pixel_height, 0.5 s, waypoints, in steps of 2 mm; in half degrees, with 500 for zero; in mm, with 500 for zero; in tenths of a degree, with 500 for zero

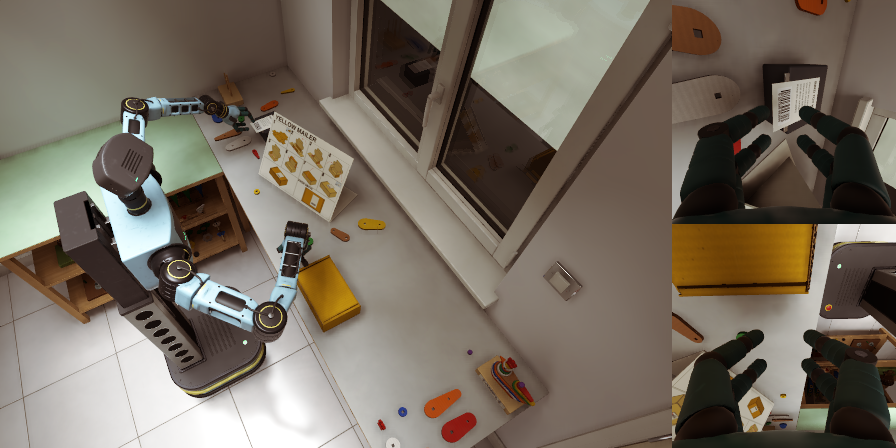R -155 1321 774, -13 96 24, -88 0 -47, 40, tips 19 -29 131, 19 28 131, -19 28 131, -19 -28 131. L -406 1325 1463, 57 74 35, 63 -67 39, 30, tips 18 23 131, 19 -23 131, -19 -23 131, -19 23 131. Base. Camera 2197, 0 83 56, 100 0 0

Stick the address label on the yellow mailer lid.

R293251438501500501501i500500500m500501500r500500500 L249126416500500500501t500500500i500500500m500499500r500500500 B500501500
